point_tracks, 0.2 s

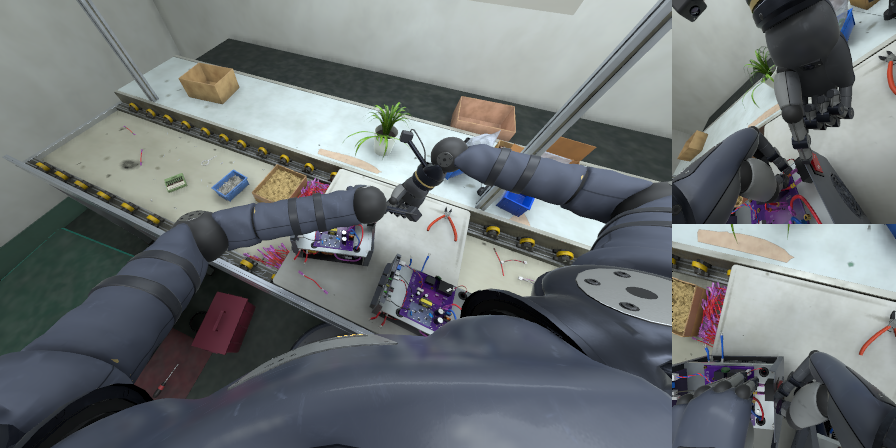R 125 -28 626, -70 68 21, 28 -1 96, 0, tips 14 38 123, 18 48 125, 6 44 68, -10 41 61, -21 40 55. L 73 -29 651, -10 48 87, -17 85 -49, 0, tips 6 -41 123, 17 -50 125, 6 -45 63, -10 -43 56, -22 -42 51. Base. Head -13 60. Camera 729, 0 -51 -86
0: (413.2, 182.1, 0.601)
1: (379.6, 212.8, 0.617)
2: (380.2, 213.0, 0.636)
3: (0.014, 0.038, 0.123)
4: (0.018, 0.048, 0.125)
5: (0.006, 0.044, 0.068)
6: (-0.010, 0.041, 0.061)
7: (-0.021, 0.040, 0.055)
10: (369.9, 187.4, 0.546)
11: (359.6, 215.9, 0.646)
12: (360.4, 210.1, 0.656)
13: (0.006, -0.041, 0.123)
14: (0.017, -0.050, 0.125)
15: (0.006, -0.045, 0.063)
16: (-0.010, -0.043, 0.056)
17: (-0.022, -0.042, 0.051)
base: (0.000, 0.000, 0.000)
head: (-0.229, 1.041)

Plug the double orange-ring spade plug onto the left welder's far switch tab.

0: (410.4, 182.2, 0.601)
1: (376.7, 212.8, 0.617)
2: (377.4, 213.0, 0.636)
3: (0.014, 0.041, 0.122)
4: (0.018, 0.052, 0.125)
6: (-0.010, 0.042, 0.061)
7: (-0.022, 0.040, 0.055)
10: (372.7, 188.4, 0.544)
11: (362.1, 216.9, 0.644)
12: (363.5, 211.2, 0.653)
13: (0.018, -0.069, 0.109)
14: (0.024, -0.018, 0.107)
16: (-0.011, -0.043, 0.056)
17: (-0.021, -0.042, 0.051)
